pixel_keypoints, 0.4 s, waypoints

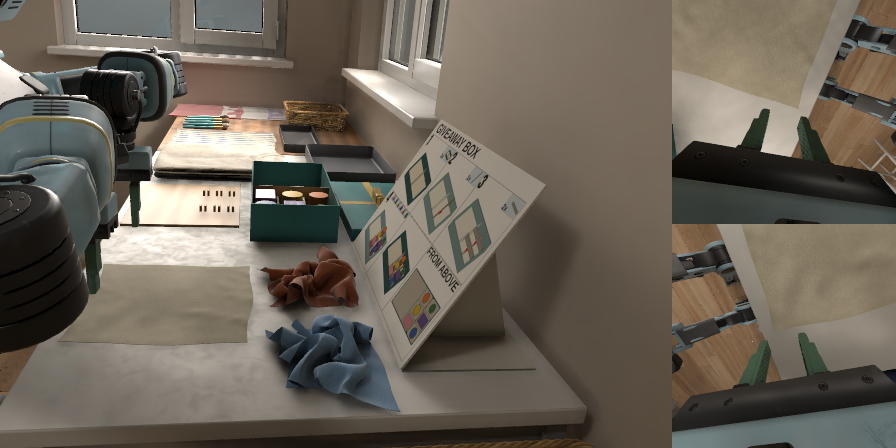R -344 76 743, -8 93 36, 99 5 10, 40. L -364 -8 955, -7 93 35, -98 1 -21, 40. Base. Camera 444, 7 -93 -35

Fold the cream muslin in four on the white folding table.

R227470510212597507260597511 L271402501258505503295506499 B500500500
